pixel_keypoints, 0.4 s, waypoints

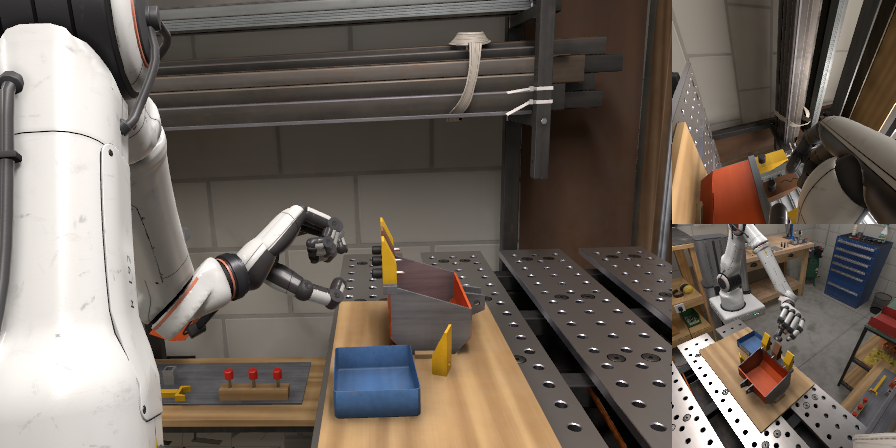R 19 69 868, 91 28 32, 4 -81 58, 27, tips 23 32 154, 23 100 156, 9 62 106, -14 57 94, -30 55 85. Base. Camera 1373, -5 -97 -24

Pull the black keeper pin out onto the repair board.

R443538502513587502512545506t500500500i500500500m500500500r500500500l500500500 B500500500
